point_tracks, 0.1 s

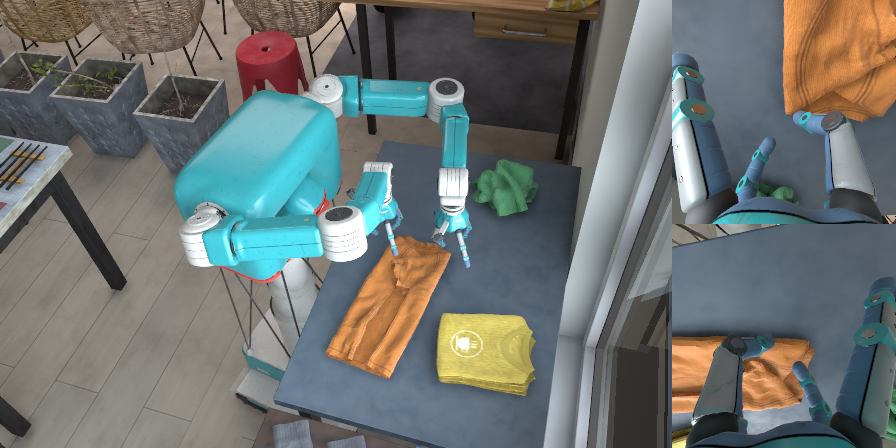R 130 13 1712, 13 62 78, 95 -30 8, 33, tips 0 -23 123, 96 0 109, 0 23 123, -92 0 112. L 302 44 1657, 11 67 74, -95 29 -12, 32, tips 0 23 123, 96 0 108, 0 -23 123, -96 0 109. Base. Camera 1369, -12 -66 -74
0: (379.7, 199.3, 1.619)
1: (373.8, 230.7, 1.710)
2: (392.1, 225.0, 1.714)
3: (0.000, -0.023, 0.123)
4: (0.096, 0.000, 0.109)
5: (0.000, 0.023, 0.123)
6: (-0.092, 0.000, 0.112)
10: (451.2, 208.2, 1.569)
11: (440.9, 242.5, 1.654)
12: (459.3, 236.7, 1.660)
13: (0.000, 0.023, 0.123)
14: (0.096, 0.000, 0.108)
15: (0.000, -0.023, 0.123)
16: (-0.096, 0.000, 0.109)
base: (0.000, 0.000, 0.000)

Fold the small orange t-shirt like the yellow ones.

0: (384.8, 197.2, 1.629)
1: (379.1, 228.6, 1.721)
2: (397.2, 222.3, 1.725)
3: (0.000, -0.022, 0.123)
6: (-0.096, 0.000, 0.108)
10: (447.5, 209.5, 1.575)
11: (437.7, 243.6, 1.660)
12: (456.1, 237.9, 1.666)
14: (0.096, 0.000, 0.109)
15: (0.000, -0.023, 0.124)
16: (-0.096, 0.000, 0.108)
